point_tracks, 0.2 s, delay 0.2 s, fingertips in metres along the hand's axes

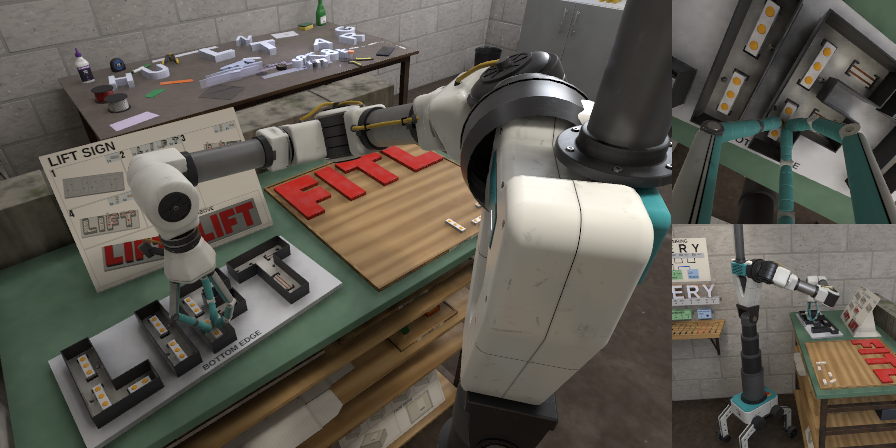R -229 185 841, 7 78 63, 73 -46 50, 4, tips 0 -10 199, 6 6 198, -4 6 198. Base. Camera 1549, -3 -80 -60
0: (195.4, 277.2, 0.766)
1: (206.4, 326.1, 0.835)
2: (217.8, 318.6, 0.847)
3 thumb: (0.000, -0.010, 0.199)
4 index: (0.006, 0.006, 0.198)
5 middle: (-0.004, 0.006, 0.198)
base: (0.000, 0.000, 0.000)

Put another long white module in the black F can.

0: (197.6, 276.8, 0.770)
1: (207.4, 326.0, 0.838)
2: (216.9, 320.1, 0.848)
3 thumb: (0.000, -0.002, 0.197)
4 index: (0.000, 0.000, 0.196)
5 middle: (0.001, 0.000, 0.195)
